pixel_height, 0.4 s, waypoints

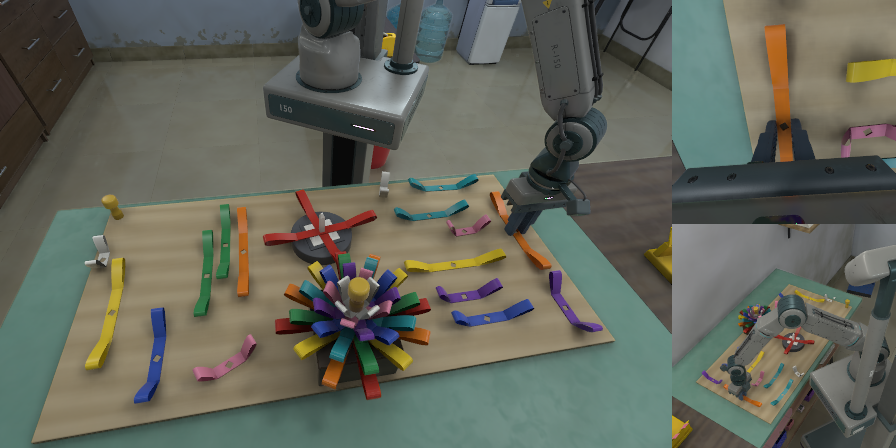R 391 524 483, 0 100 0, -98 0 -19, 17. Base. Camera 545, 3 74 68, 100 -4 0

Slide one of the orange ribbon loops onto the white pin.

R505210073500506500495 B500500500
